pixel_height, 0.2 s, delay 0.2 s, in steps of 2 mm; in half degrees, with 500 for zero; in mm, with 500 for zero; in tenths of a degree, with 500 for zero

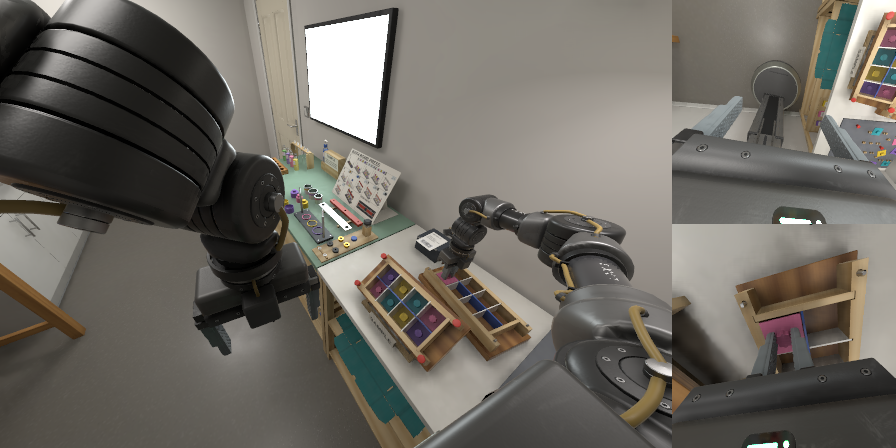R 408 641 540, -1 100 -1, 95 1 33, 20. L -90 302 164, 0 100 0, 91 0 40, 110. Base. Camera 1586, 0 60 80, 100 0 0

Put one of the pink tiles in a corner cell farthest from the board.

R446275468500500500480 L271325642 B500500500
